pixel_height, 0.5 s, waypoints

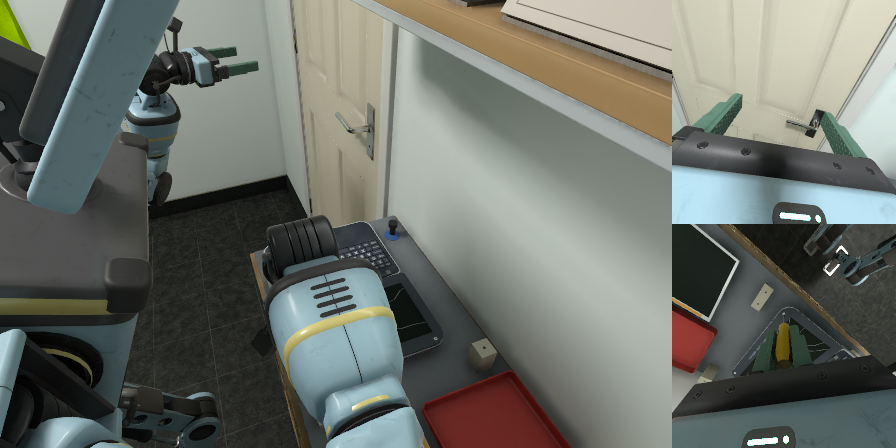R -49 528 338, 0 100 2, -95 -1 31, 19. L -231 307 970, 82 7 56, 56 2 -83, 110. Base. Camera 663, -2 65 76, 100 3 0

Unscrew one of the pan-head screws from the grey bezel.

R314345142499584501482 L241058355 B500500500
